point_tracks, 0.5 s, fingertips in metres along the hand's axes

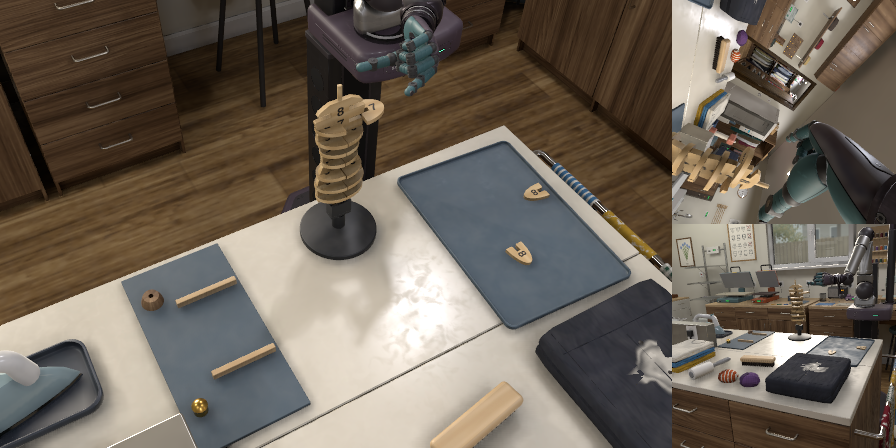R 84 -239 1181, -75 52 -41, 65 46 -60, 70, tips 15 -12 123, 15 103 125, 6 44 74, -10 40 66, -21 39 60. Base. Camera 1950, 1 -66 -75
0: (436.5, 46.7, 1.230)
1: (367.5, 68.3, 1.208)
2: (405.7, 87.2, 1.154)
3 thumb: (0.015, -0.012, 0.123)
4 index: (0.015, 0.103, 0.125)
5 middle: (0.006, 0.044, 0.074)
6 ring: (-0.010, 0.040, 0.066)
7 little: (-0.021, 0.039, 0.060)
base: (0.000, 0.000, 0.000)

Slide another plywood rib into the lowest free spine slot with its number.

0: (391.2, 42.7, 1.270)
1: (345.0, 76.7, 1.205)
2: (396.9, 84.1, 1.179)
4 index: (0.015, 0.106, 0.123)
